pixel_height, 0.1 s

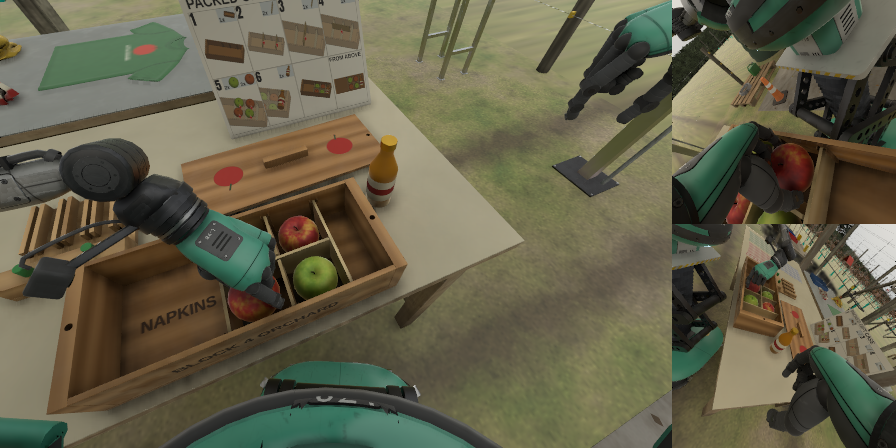R 355 207 316, 0 100 0, -99 0 12, 33, tips 15 14 124, 15 80 125, 6 44 74, -10 40 66, -22 39 60. L -122 367 125, 0 100 -1, -93 0 38, 43, tips 15 -8 125, 15 -86 126, 6 -45 63, -10 -42 56, -22 -42 51. Base. Head 3 49. Camera 453, -1 83 55, 100 1 0

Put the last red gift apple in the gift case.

R601111245500500500501t500500500i500500500m500501500r499500500l501500500 L254293081500500500484t501481499i501518499m500500500r500501501l500500500 B500500500
